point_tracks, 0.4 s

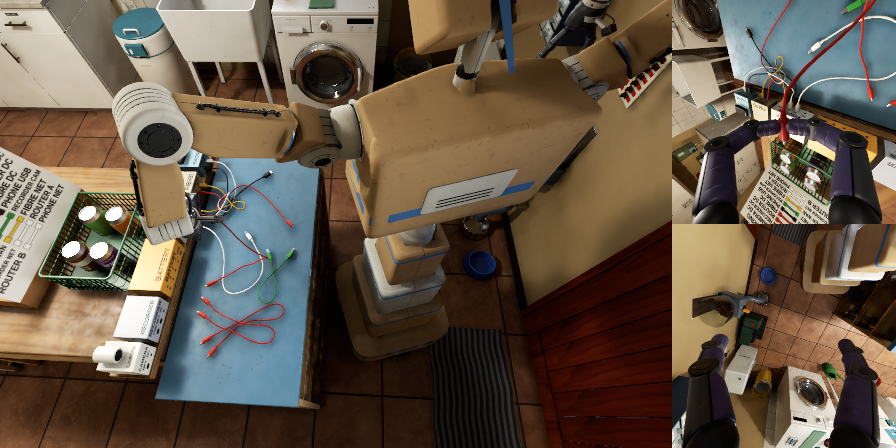R 613 -451 948, 3 48 88, -97 23 -9, 126, tips 0 -74 146, 0 74 147. L -366 -22 933, -11 -9 99, 5 99 9, 5, tips 0 11 129, 0 -11 130. Base. Camera 1077, -3 -48 -88
0: (586.9, 12.8, 0.842)
1: (584.5, 52.3, 0.954)
2: (535.6, 62.2, 0.941)
3: (0.000, -0.074, 0.146)
4: (0.000, 0.074, 0.147)
10: (184.5, 217.9, 0.814)
11: (198.9, 219.3, 0.934)
12: (198.2, 210.1, 0.932)
13: (0.000, 0.011, 0.129)
14: (0.000, -0.011, 0.130)
base: (0.000, 0.000, 0.000)

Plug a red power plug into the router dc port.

0: (586.5, 12.7, 0.843)
1: (584.2, 52.2, 0.955)
2: (535.3, 62.1, 0.942)
10: (179.6, 207.6, 0.884)
11: (190.0, 208.5, 1.002)
12: (189.8, 201.6, 1.000)
13: (0.000, -0.003, 0.120)
14: (0.000, 0.011, 0.114)
